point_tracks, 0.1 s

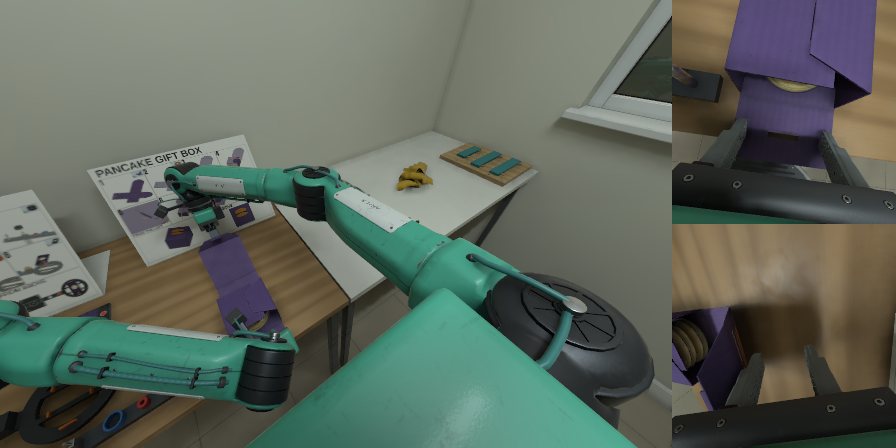R -345 64 670, 22 89 40, -53 -24 82, 46. L -158 282 509, -29 34 90, 82 -39 41, 80. Base. Camera 571, 0 -73 -69
0: (200.8, 207.5, 0.621)
1: (220.7, 247.9, 0.643)
2: (218.4, 241.0, 0.696)
10: (265.9, 357.6, 0.401)
11: (285.5, 333.9, 0.529)
12: (243.3, 361.3, 0.488)
base: (0.000, 0.000, 0.000)

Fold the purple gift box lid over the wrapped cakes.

0: (198.7, 203.9, 0.597)
1: (219.5, 246.7, 0.609)
2: (217.3, 239.5, 0.672)
10: (265.9, 358.0, 0.408)
11: (285.4, 334.8, 0.536)
12: (243.9, 362.1, 0.494)
